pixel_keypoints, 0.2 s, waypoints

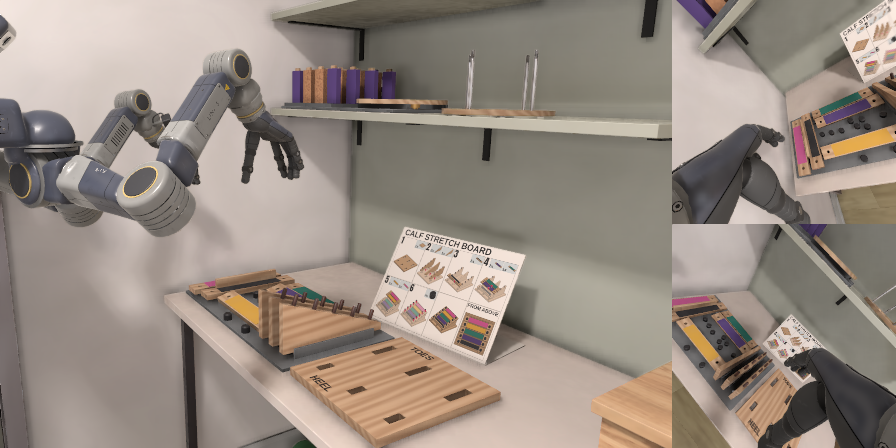R -144 -101 1164, -2 98 21, 63 -15 76, 96, tips 15 -12 123, 21 106 124, 4 106 125, -13 107 122, -28 104 102. L -429 -114 1520, -2 98 21, -63 15 -77, 96, tips 15 12 123, 23 -106 124, 6 -106 125, -10 -40 66, -22 -39 60. Base. Camera 604, 2 -98 -21

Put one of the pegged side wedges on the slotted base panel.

R430339500410430500450423500 L341370500t500500500i499500500m500500500r500500500l500500500 B515461498
